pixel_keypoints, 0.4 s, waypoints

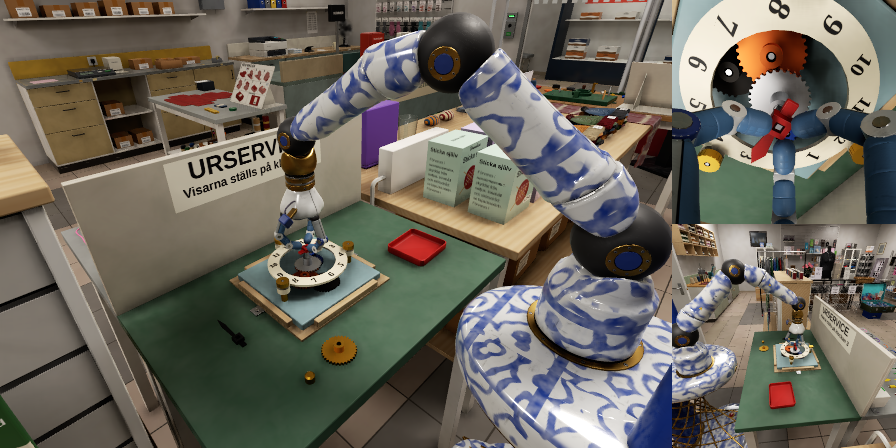R -68 52 839, 3 87 49, -71 -33 63, 16, tips 0 -19 133, 13 8 132, -13 7 132. Base. Camera 549, -2 -87 -49

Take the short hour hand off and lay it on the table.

R465455494472531500465526489t500515489i481489484m518489484 B500500500
